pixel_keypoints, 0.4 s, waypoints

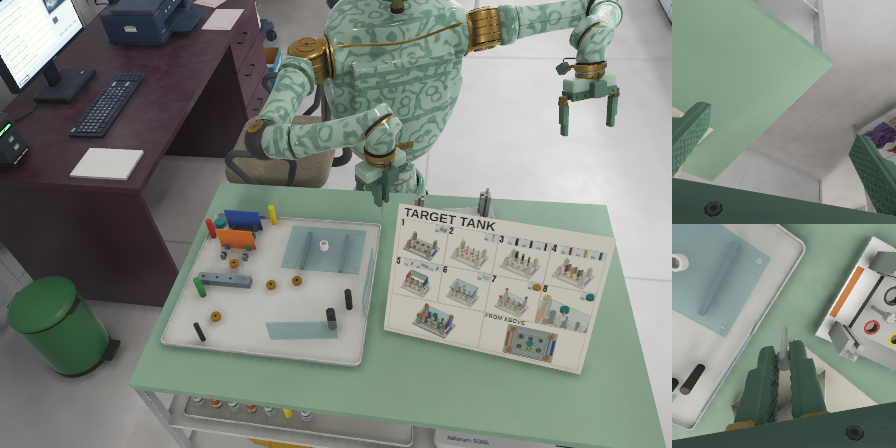R 106 -59 1232, 8 68 73, 80 -48 36, 11. L 614 -239 1287, 15 90 41, 97 -21 9, 110. Base. Camera 1056, -8 -68 -73

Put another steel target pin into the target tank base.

R607383510600445511606439508 L751279500773345500724360500 B500500500
